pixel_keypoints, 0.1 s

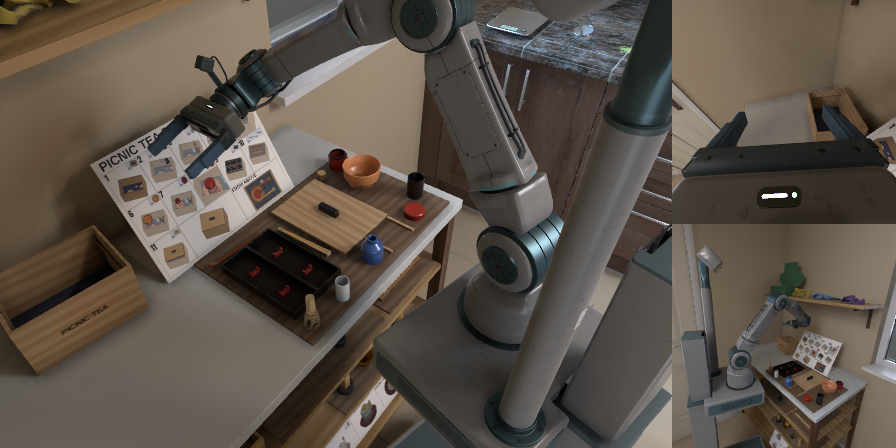R -277 -112 908, -62 73 -28, -72 -39 58, 110. Base. Camera 892, -3 -73 -68

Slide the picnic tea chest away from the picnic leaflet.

R371358501345453508306414508 B500500500
